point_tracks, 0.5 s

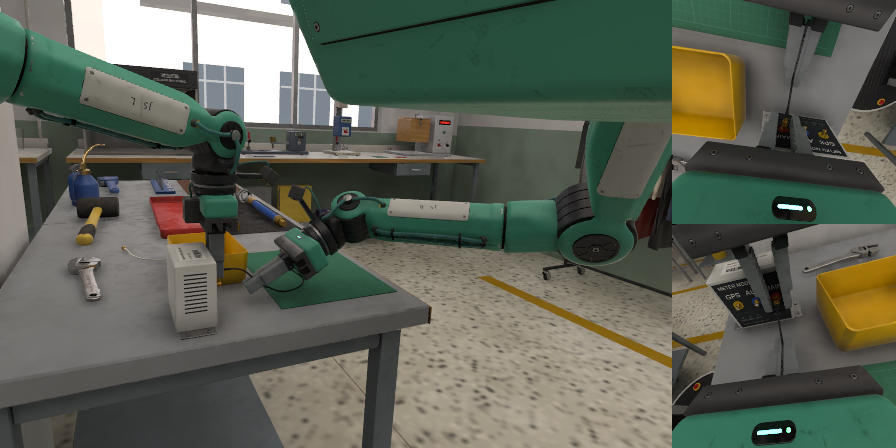R -139 99 719, -81 53 -25, -42 -22 88, 1. L -191 69 687, -6 97 24, 42 24 -87, 18. Base. Camera 296, 5 -97 -23
0: (310.8, 243.4, 0.750)
1: (252.8, 285.0, 0.710)
2: (249.6, 280.8, 0.728)
10: (213.5, 191.6, 0.658)
11: (216.2, 270.6, 0.670)
12: (211.7, 262.6, 0.704)
base: (0.000, 0.000, 0.000)

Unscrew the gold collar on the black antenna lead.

0: (311.0, 243.3, 0.750)
1: (252.9, 284.9, 0.710)
2: (249.9, 280.8, 0.728)
10: (206.5, 196.9, 0.727)
11: (216.3, 263.9, 0.682)
12: (214.5, 267.5, 0.699)
